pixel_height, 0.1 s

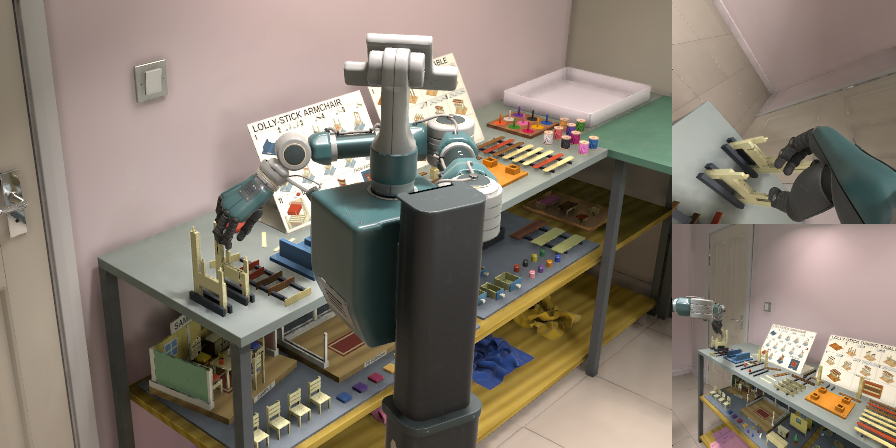R -207 892 1787, -31 91 27, -69 -2 -72, 22, tips 15 28 124, 24 66 125, 6 65 125, -10 40 66, -21 39 60. Base. Camera 1037, 0 43 90, 100 -1 0

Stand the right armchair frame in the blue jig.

R233239142500500500499i500500500m500500500r500500500l500500500
